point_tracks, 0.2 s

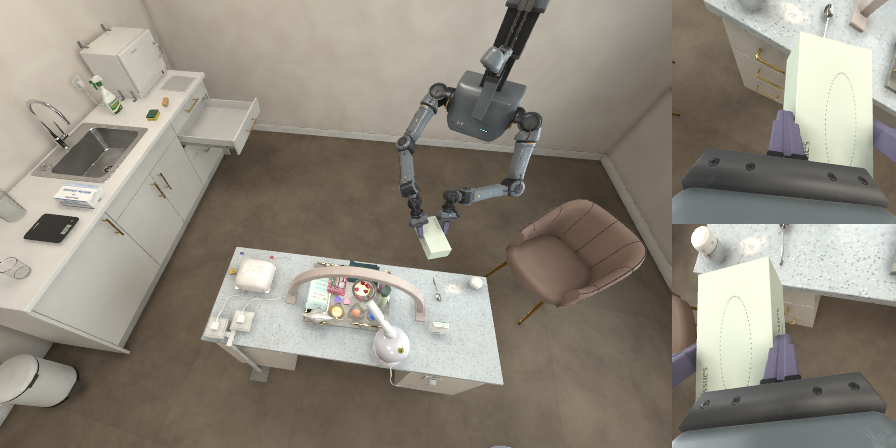R 475 66 1673, 27 88 38, -95 31 -6, 0. L 611 45 1690, -5 94 35, -99 1 -17, 0. Base. Camera 2246, 0 -58 -82
0: (416.5, 215.7, 1.627)
1: (421.6, 234.3, 1.673)
2: (418.2, 235.4, 1.672)
10: (446.8, 210.7, 1.648)
11: (441.3, 230.9, 1.688)
12: (444.6, 230.8, 1.692)
base: (0.000, 0.000, 0.000)

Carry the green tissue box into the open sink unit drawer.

0: (416.9, 215.2, 1.630)
1: (422.3, 233.6, 1.677)
2: (418.9, 234.8, 1.676)
10: (446.2, 210.1, 1.650)
11: (440.5, 230.3, 1.691)
12: (443.7, 230.2, 1.694)
base: (-0.023, -0.015, -0.009)
